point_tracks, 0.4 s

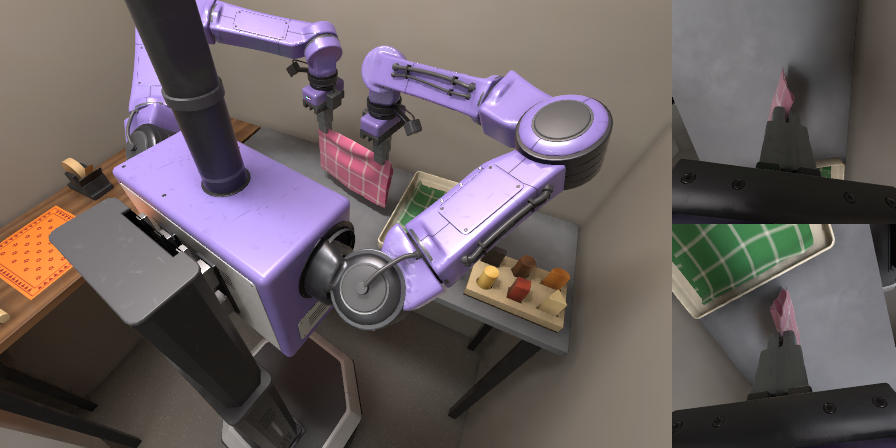R 107 -158 781, 7 61 79, -70 59 -40, 2. L -28 -257 871, 2 58 82, 70 -59 40, 2. Base. Camera 693, -2 -65 -76
0: (382.6, 111.5, 0.686)
1: (383.3, 153.6, 0.785)
2: (377.2, 158.4, 0.776)
10: (322.2, 83.5, 0.773)
11: (327.4, 123.5, 0.875)
12: (321.3, 127.4, 0.866)
base: (0.000, 0.000, 0.000)

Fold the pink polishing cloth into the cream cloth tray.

0: (387.7, 121.2, 0.649)
1: (394.1, 163.4, 0.746)
2: (384.5, 168.0, 0.742)
10: (347.6, 85.3, 0.753)
11: (354.1, 122.0, 0.860)
12: (345.6, 125.6, 0.857)
